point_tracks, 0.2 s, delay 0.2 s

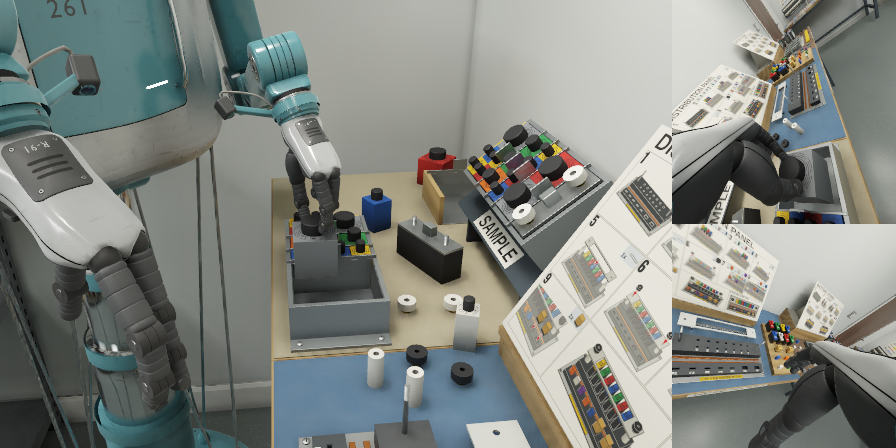R -145 75 379, 1 89 46, 77 29 -57, 96, tips 15 -12 123, 21 106 124, 4 106 125. L -30 -6 796, 0 89 46, -58 -37 72, 17, tips 15 -25 124, 15 -69 125, 7 -44 63. Base. Camera 512, -1 -89 -46
0: (73.6, 166.3, 0.323)
1: (68.9, 304.5, 0.412)
2: (167.0, 376.4, 0.346)
3: (0.015, -0.012, 0.123)
4: (0.021, 0.106, 0.124)
5: (0.004, 0.106, 0.125)
10: (311.2, 135.1, 0.740)
11: (305.9, 213.7, 0.809)
12: (321.0, 223.6, 0.782)
13: (0.015, -0.025, 0.124)
14: (0.015, -0.069, 0.125)
15: (0.007, -0.044, 0.063)
base: (0.000, 0.000, 0.000)

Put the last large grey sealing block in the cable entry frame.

0: (73.5, 166.1, 0.324)
1: (68.8, 304.3, 0.412)
2: (166.8, 376.2, 0.346)
10: (312.4, 141.2, 0.751)
11: (309.0, 220.5, 0.814)
12: (317.9, 226.4, 0.798)
13: (0.017, -0.048, 0.117)
14: (0.018, -0.047, 0.118)
